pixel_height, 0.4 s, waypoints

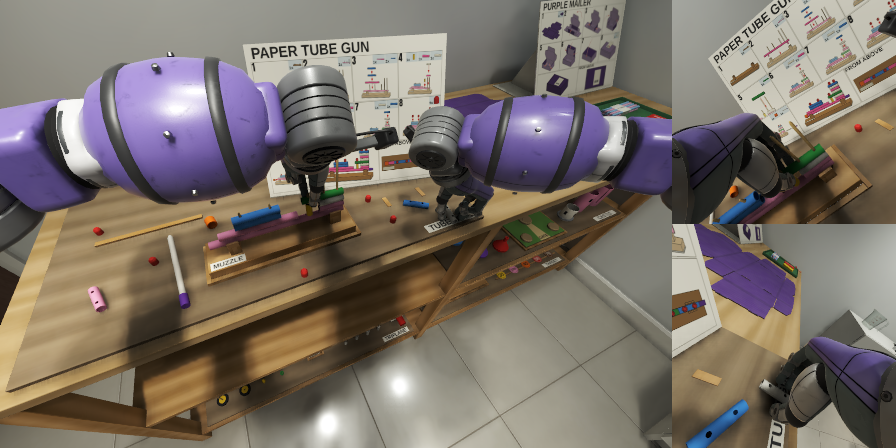R 245 405 380, 0 100 0, 98 1 21, 27, tips 15 26 124, 24 68 125, 7 68 125, -10 40 66. L -43 317 343, -2 100 1, 34 2 -94, 8, tips 15 -34 124, 23 -58 125, 6 -57 125, -10 -43 55. Base. Head -15 49. Camera 429, 0 75 66, 100 0 0

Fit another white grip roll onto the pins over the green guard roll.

R451213023500500500489t500505500i500493500m500494500r500500499 L310194112500500500502t500501500i500498500m500499500r500500500 B500500500 E500500
